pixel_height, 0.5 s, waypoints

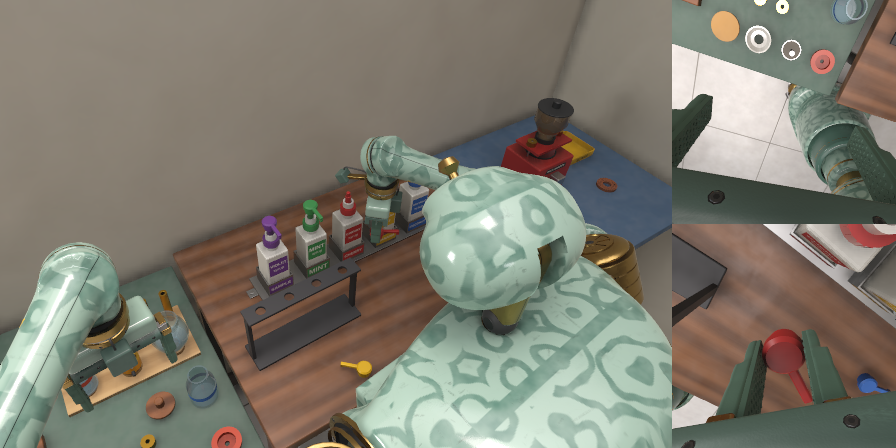R 104 831 809, 0 100 0, 17 0 98, 30. L -273 664 361, 0 100 0, 79 0 61, 110. Base. Camera 993, 1 71 71, 100 -2 0

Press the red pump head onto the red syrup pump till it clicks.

R354185236499600501492 L128375329500499501500
